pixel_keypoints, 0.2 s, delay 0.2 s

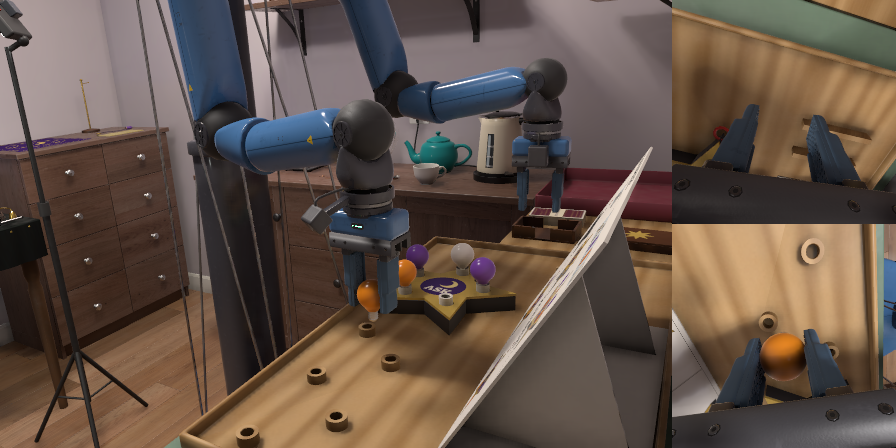R 49 99 749, 7 96 28, -80 -11 59, 39. L 378 -37 1041, 7 96 28, 88 8 -46, 48. Base. Camera 417, -7 -96 -29

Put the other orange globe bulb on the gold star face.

R577457583597571611562581550 L703372500
